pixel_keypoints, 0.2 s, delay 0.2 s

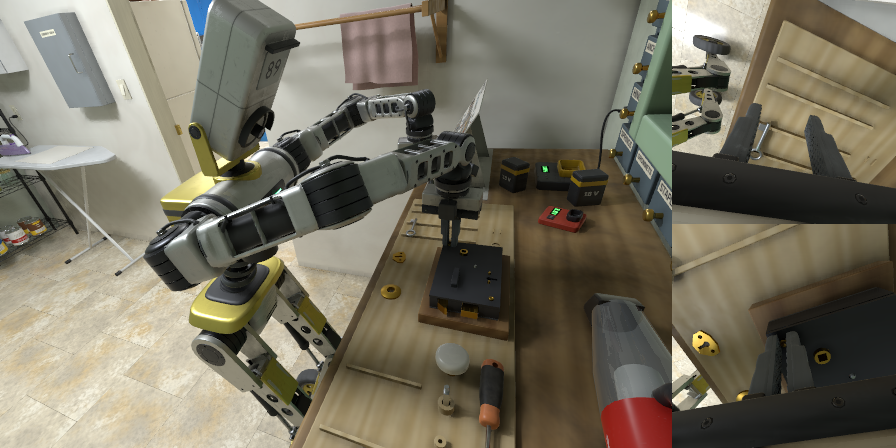R 251 34 757, 14 84 52, 87 15 -47, 7. L 233 -119 955, 14 84 52, 97 0 -26, 45. Base. Camera 539, -14 -84 -52

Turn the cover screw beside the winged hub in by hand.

R614449500603525488621518512 B500500500
